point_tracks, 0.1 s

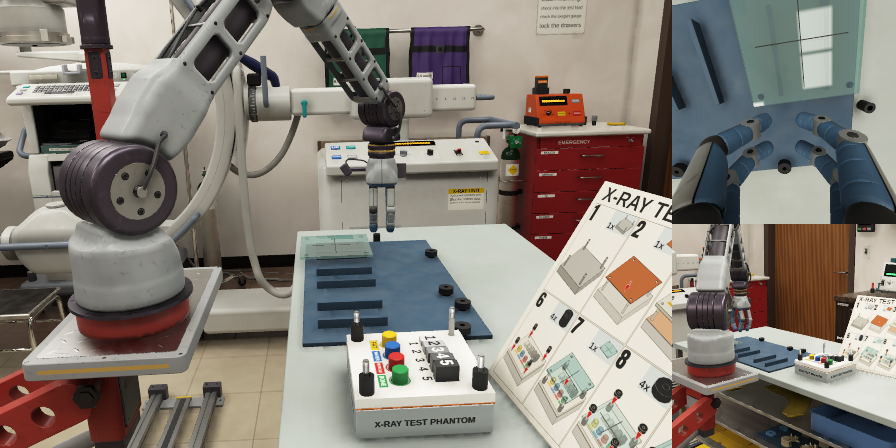R 102 -1 1212, 2 97 25, 7 -25 96, 26, tips 18 -21 147, 18 21 147, -18 21 146, -18 -21 147. Base. Camera 405, -3 -96 -26
0: (380.6, 169.1, 1.182)
1: (380.9, 225.0, 1.190)
2: (380.7, 219.8, 1.235)
3: (0.018, -0.021, 0.147)
4: (0.018, 0.021, 0.147)
5: (-0.018, 0.021, 0.146)
6: (-0.018, -0.021, 0.147)
base: (0.000, 0.000, 0.000)

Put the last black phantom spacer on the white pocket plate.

0: (381.6, 166.7, 1.255)
1: (384.0, 219.4, 1.264)
2: (379.2, 214.7, 1.307)
4: (0.018, 0.021, 0.146)
6: (-0.018, -0.020, 0.147)
